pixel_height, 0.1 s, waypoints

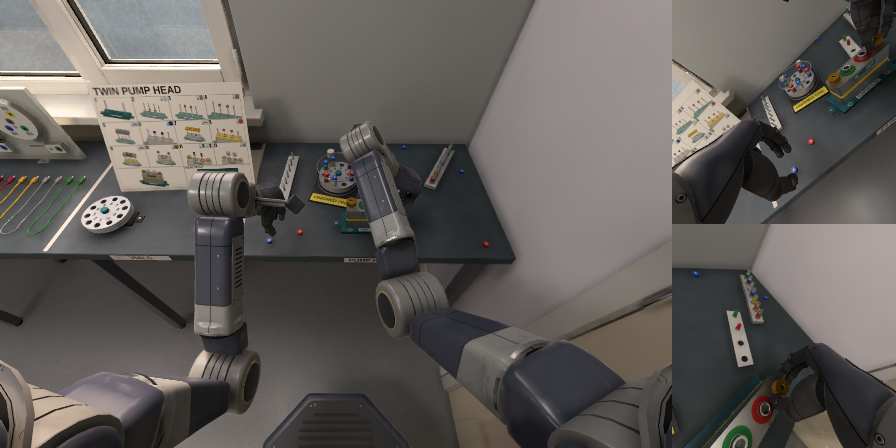R 156 533 492, 0 100 0, 96 0 27, 20, tips 16 29 125, 24 64 125, 6 64 125, -10 43 56, -22 41 51. L -140 503 393, -1 100 -1, -14 -1 -99, 31, tips 15 -24 124, 24 -70 125, 6 -70 125, -10 -40 66, -21 -39 59. Base. Head 0 52. Camera 635, 0 79 61, 100 0 0

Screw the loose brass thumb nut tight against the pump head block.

R395200102500432500503t500499500i500501500m500501500r500499500l501499501 L274222133500500500501t500500500i500500500m500499501r500501499l500500500 B499500500 E503500
